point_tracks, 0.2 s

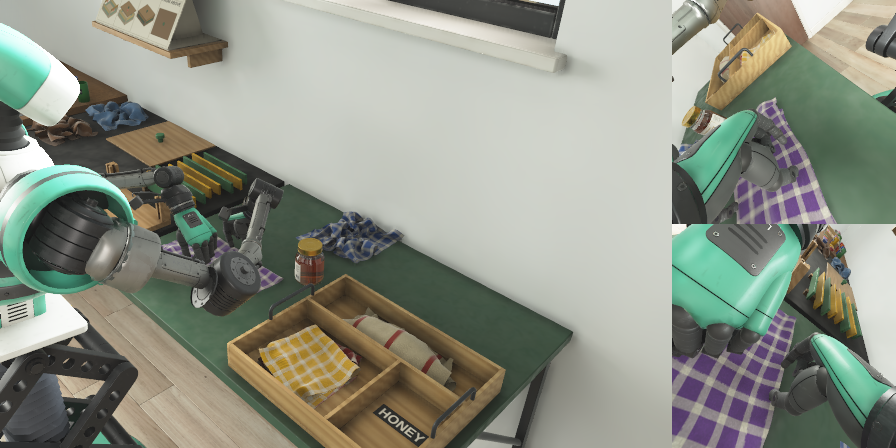R -250 59 1550, -4 85 52, -68 -40 61, 23, tips 15 21 124, 15 73 125, 6 44 75, -10 40 66, -21 39 60. L -339 102 1468, -5 85 52, -71 -39 59, 22, tips 14 -21 124, 15 -73 125, 6 -44 74, -10 -40 66, -22 -39 59. Base. Camera 888, 5 -85 -52
0: (234.2, 205.3, 1.487)
1: (241.4, 250.0, 1.537)
2: (231.6, 242.8, 1.563)
3: (0.015, 0.021, 0.124)
4: (0.015, 0.073, 0.125)
5: (0.006, 0.044, 0.075)
6: (-0.010, 0.040, 0.066)
7: (-0.021, 0.039, 0.060)
10: (190.2, 222.6, 1.406)
11: (188.8, 261.5, 1.480)
12: (198.9, 269.2, 1.455)
13: (0.014, -0.021, 0.124)
14: (0.015, -0.073, 0.125)
15: (0.006, -0.044, 0.074)
16: (-0.010, -0.040, 0.066)
17: (-0.022, -0.039, 0.059)
base: (0.000, 0.000, 0.000)

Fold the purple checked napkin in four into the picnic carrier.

0: (233.8, 207.3, 1.486)
1: (241.0, 251.9, 1.535)
2: (231.1, 244.8, 1.561)
3: (0.014, 0.022, 0.124)
6: (-0.010, 0.040, 0.067)
7: (-0.022, 0.039, 0.059)
10: (190.0, 224.3, 1.408)
11: (188.6, 263.1, 1.482)
12: (198.8, 270.7, 1.458)
13: (0.015, -0.021, 0.124)
14: (0.015, -0.072, 0.125)
15: (0.006, -0.044, 0.075)
17: (-0.021, -0.039, 0.059)
